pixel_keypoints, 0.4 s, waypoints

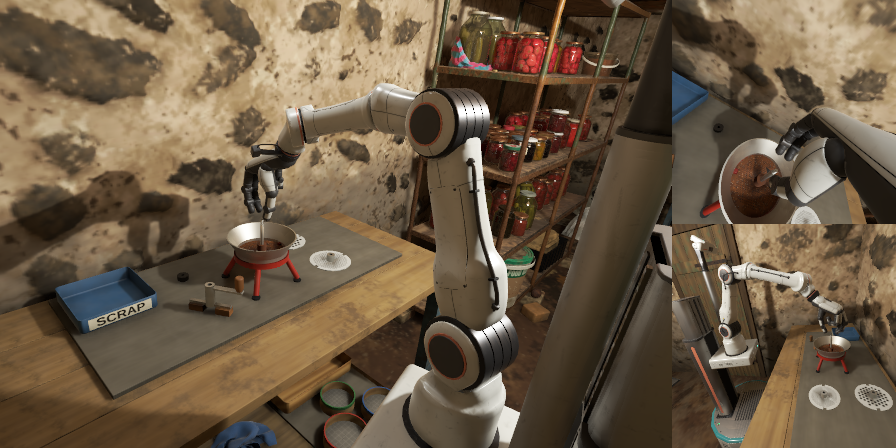R -206 -39 1142, -10 91 40, -64 -37 68, 38, tips 21 37 177, 33 96 178, 9 96 178, -14 57 93, -30 55 84. Base. Camera 662, 8 -92 -39

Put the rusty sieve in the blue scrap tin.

R426416505432484501419472507t500501500m500500500r500500500l500500500 B500501500
